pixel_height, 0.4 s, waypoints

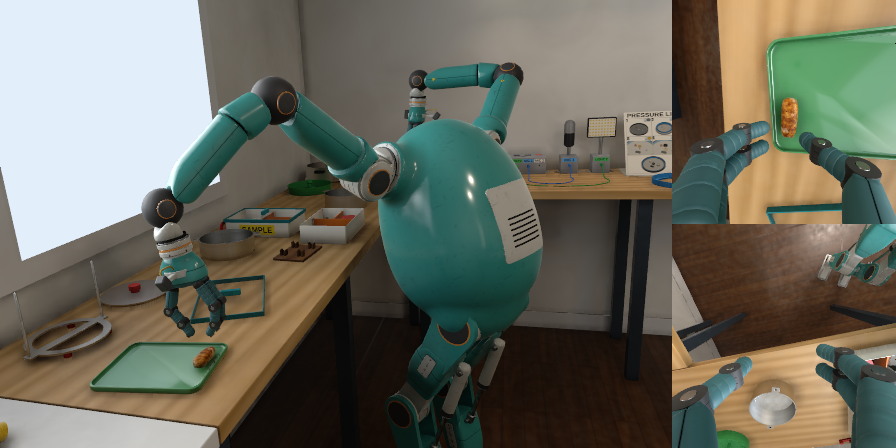R 269 263 1977, -8 100 4, -44 0 -90, 70, tips 0 -44 146, 12 43 147, -12 43 147. L -284 435 947, 17 98 -4, -95 18 24, 32, tips 0 25 146, 12 -24 147, -12 -24 146. Base. Camera 507, -2 26 97, 100 7 0

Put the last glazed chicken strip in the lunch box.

R415147244500500500501t500500500i500500500m500500500 L201328071499499500501t500500500i500499500m500500500 B500500500
